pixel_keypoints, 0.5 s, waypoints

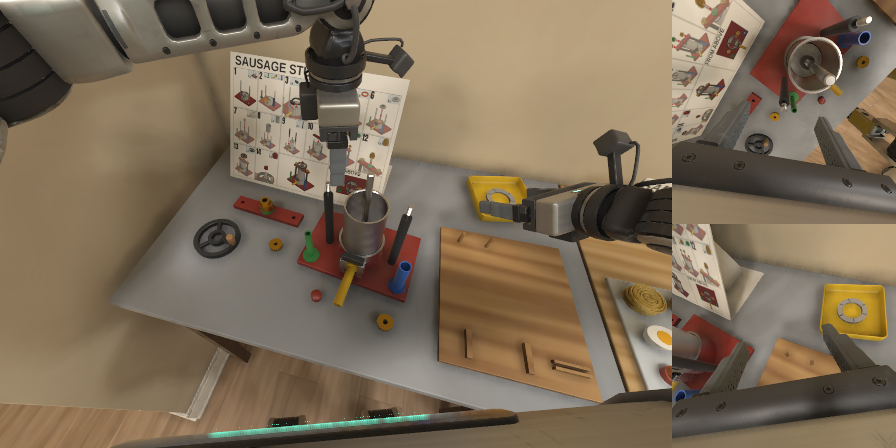R 306 -41 468, -23 -19 96, 95 -25 18, 89. L -2 -104 422, -1 59 81, 8 81 -59, 79. Base. Head -4 54. Camera 529, 0 -59 -81

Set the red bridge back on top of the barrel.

R750478500 L415351854421446814437409755 B500500500
